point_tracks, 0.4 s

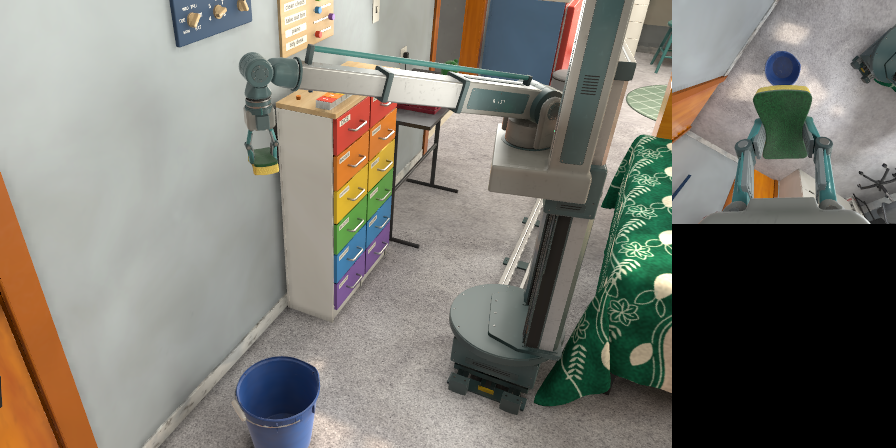R -191 -177 1488, 0 84 54, 95 -17 26, 45. Base. Camera 1740, 0 -85 -53
0: (258.2, 111.4, 1.424)
1: (249.3, 156.7, 1.480)
2: (273.8, 153.3, 1.497)
base: (0.000, 0.000, 0.000)

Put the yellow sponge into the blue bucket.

0: (258.4, 129.3, 1.445)
1: (250.0, 173.3, 1.501)
2: (273.6, 169.8, 1.518)
